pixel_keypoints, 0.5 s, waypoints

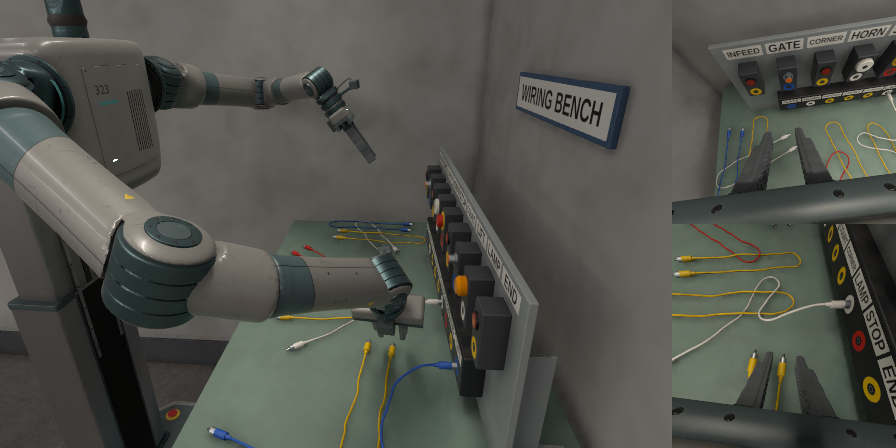R 118 228 863, 16 53 83, 97 7 -23, 34. L 103 -201 1215, 60 76 24, -11 38 -92, 34. Base. Camera 607, -3 -92 -38

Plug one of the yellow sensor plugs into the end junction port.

R551660521 L510349500533401500534395500 B500500500
